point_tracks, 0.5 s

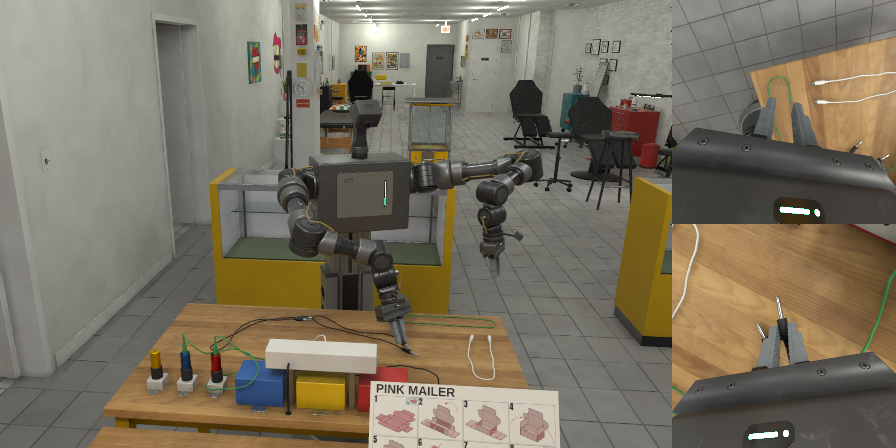R 206 365 1769, 25 97 -5, -83 19 -52, 12. L 556 172 1945, 12 97 22, -52 25 -82, 23. Base. Camera 943, 0 -96 -30
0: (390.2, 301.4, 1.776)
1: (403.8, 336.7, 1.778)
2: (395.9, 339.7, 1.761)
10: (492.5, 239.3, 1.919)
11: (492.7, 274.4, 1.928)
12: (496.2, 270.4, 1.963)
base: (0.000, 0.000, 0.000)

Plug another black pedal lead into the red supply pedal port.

0: (390.8, 306.2, 1.740)
1: (401.6, 344.0, 1.728)
2: (395.5, 345.3, 1.724)
10: (492.4, 239.4, 1.919)
11: (492.7, 274.5, 1.928)
12: (496.1, 270.5, 1.963)
